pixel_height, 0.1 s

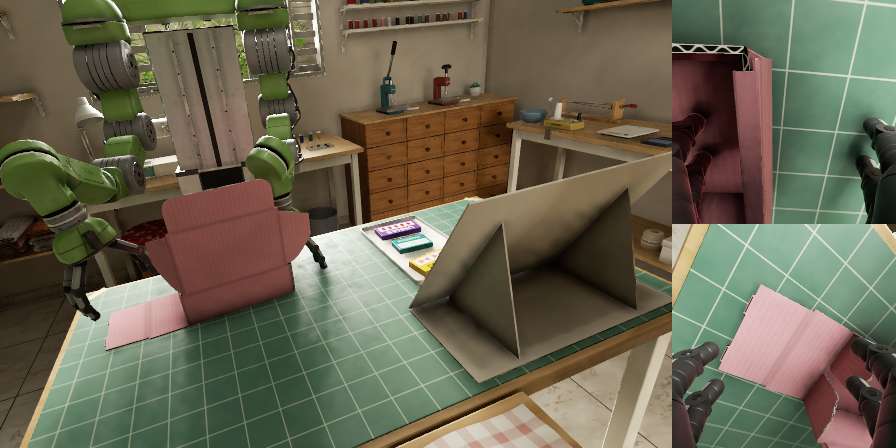R -449 375 612, 20 98 9, 54 -18 82, 109, tips 18 -62 147, 18 63 147, -18 64 147, -18 -63 147. L -145 438 735, 1 100 -1, 91 -1 41, 126, tips 19 74 147, 18 -74 146, -18 -73 147, -18 74 147. Base. Camera 453, -4 41 91, 100 9 0

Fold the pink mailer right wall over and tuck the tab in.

R117291073502507500486t500505500i500489500m500490500r500512500 L291274000504500493491t500500500i500508503m500507503r500500500 B500500500
